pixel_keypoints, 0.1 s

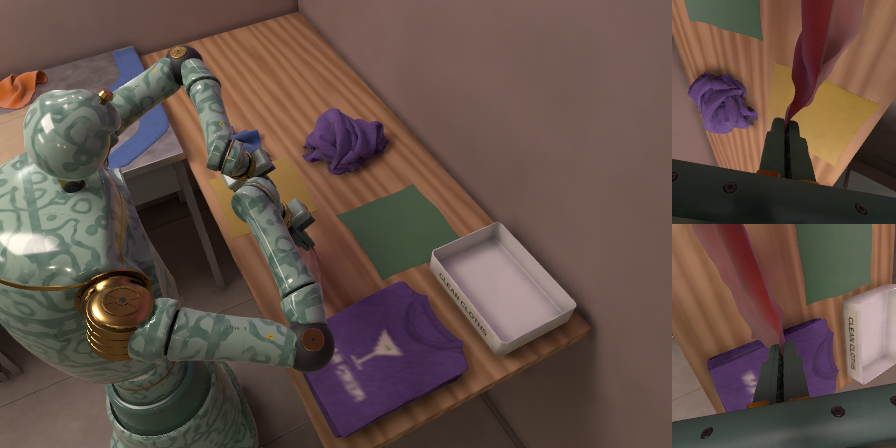R -64 43 1198, 43 41 81, 78 -62 -9, 3. L -175 -105 1331, 28 19 94, -84 52 15, 2. Base. Camera 1984, -3 -64 -77

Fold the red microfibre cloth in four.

R451496512472534511483521511 L414417512433439510439434511 B500500500
